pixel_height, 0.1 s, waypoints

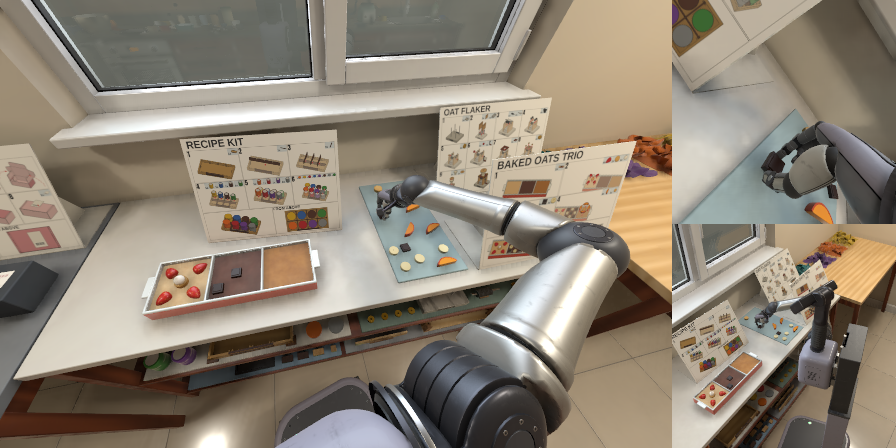R 149 528 502, 0 100 0, -29 0 96, 12, tips 13 21 104, 13 54 105, 6 37 59, -8 34 53. Base. Head -26 49. Camera 567, 0 76 65, 100 0 0

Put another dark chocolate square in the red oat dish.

R374207076499501499488t501508498i501491498m500500498r500500498 B500500500
